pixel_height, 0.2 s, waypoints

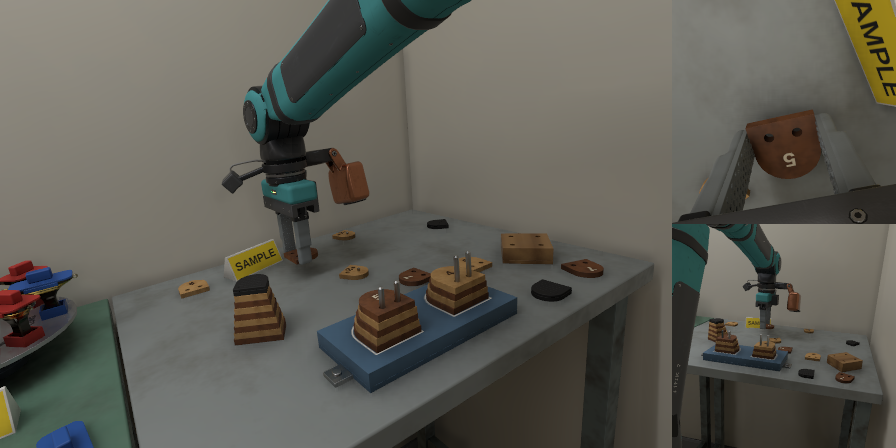R -91 224 638, 0 100 0, -53 0 85, 47. Camera 263, -3 28 96, 99 11 0

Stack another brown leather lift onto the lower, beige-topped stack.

R337231087501441500489
